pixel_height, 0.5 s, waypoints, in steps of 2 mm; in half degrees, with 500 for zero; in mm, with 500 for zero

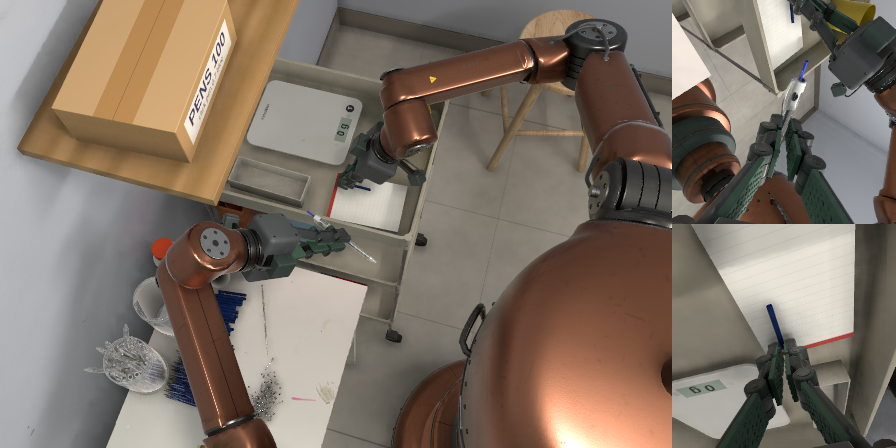R -12 1173 603, -42 90 12, -27 0 -96, 4. L -29 1016 407, 69 64 33, 49 -75 44, 7. Camera 1976, -3 92 39, 100 3 0

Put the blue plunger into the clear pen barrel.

R341165435492503502496 L335239480500500500493
